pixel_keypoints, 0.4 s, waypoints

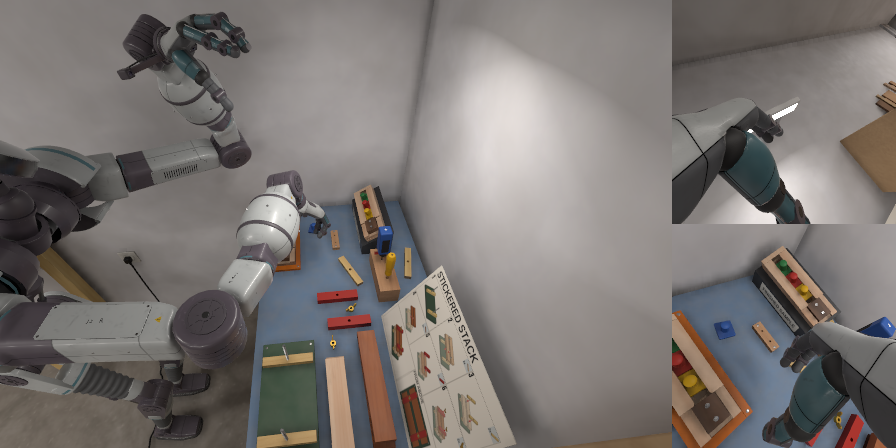R -111 36 1084, -23 78 58, 85 -13 51, 86, tips 21 6 153, 34 111 155, 9 114 154. L -202 -278 582, 76 65 10, -41 35 85, 119, tips 21 14 152, 30 -130 154, 6 -130 154. Base. Camera 962, -1 -71 -70

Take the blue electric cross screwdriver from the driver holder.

R497457447480503467504498446t500508500i500489500m500488500 L343215500 B500500500
